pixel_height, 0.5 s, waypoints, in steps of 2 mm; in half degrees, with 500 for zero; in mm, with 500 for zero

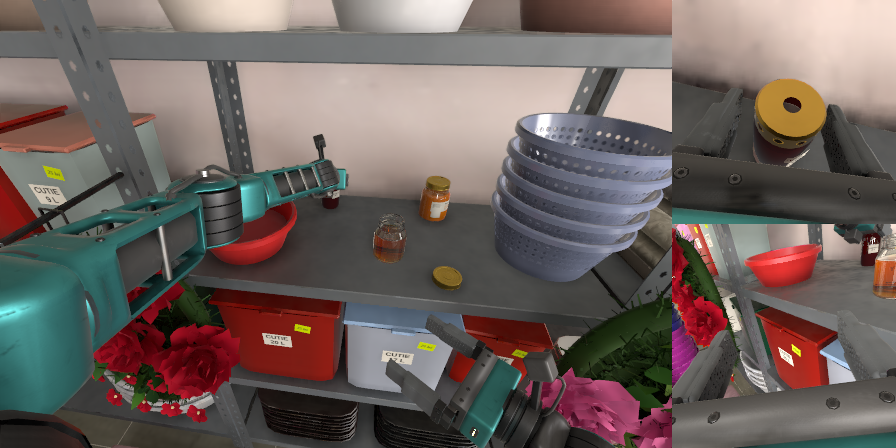R 117 395 263, -71 1 70, 70 -1 71, 94. L -18 373 765, 6 47 88, 100 0 -6, 74. Camera 1355, 0 56 83, 100 0 0

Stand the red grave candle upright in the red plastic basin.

R415346480500500500500 L329180491500500500492
